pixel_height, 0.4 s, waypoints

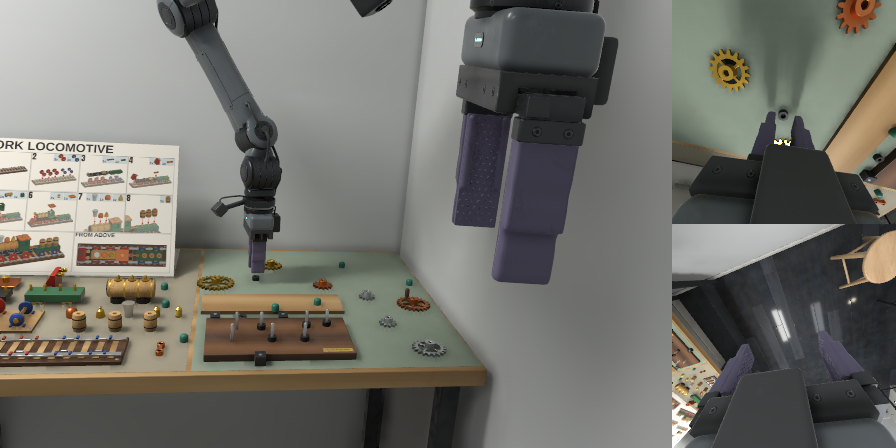R 103 100 355, 0 100 0, 2 0 -100, 94. L -140 478 1286, 0 100 0, 29 0 -96, 25. Base. Camera 514, 2 28 96, 100 -7 0

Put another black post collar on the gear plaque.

R496231414 L255273014500500500475 B500500499
